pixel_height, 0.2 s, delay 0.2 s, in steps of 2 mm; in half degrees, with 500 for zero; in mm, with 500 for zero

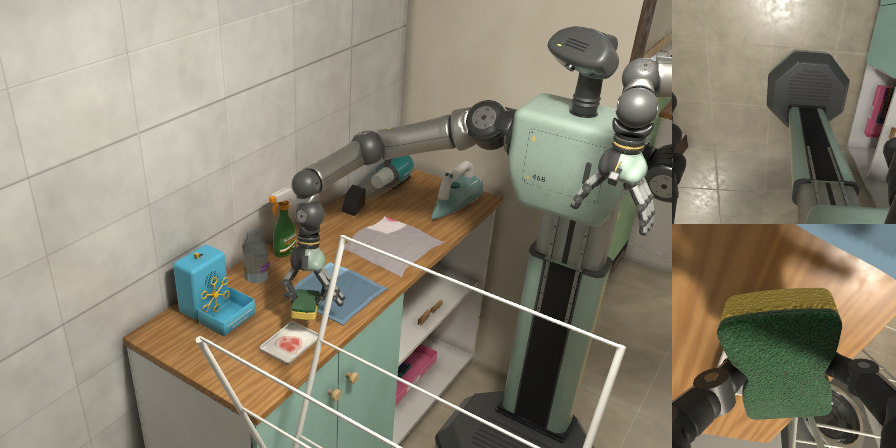R -66 1144 1521, -4 96 -29, 99 0 -13, 45, tips 0 -32 145, 23 95 136, 0 31 147, -23 95 135. L 588 731 1281, 0 100 0, -81 0 59, 126, tips 0 76 145, 23 -74 147, 0 -74 147, -23 -74 147. Camera 2097, 1 51 86, 100 -1 0

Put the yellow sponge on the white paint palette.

R296308475500535500485t500503500i500504496m500495499r500504497 L610212683
